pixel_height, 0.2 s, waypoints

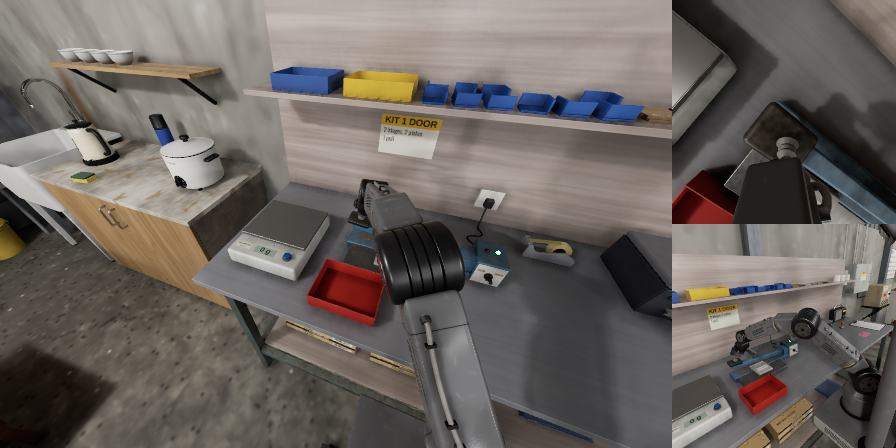R 88 529 640, -7 86 50, 84 -22 49, 40. Base. Camera 643, 0 66 75, 100 0 0

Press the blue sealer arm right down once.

R371197207499501498500 B500500500
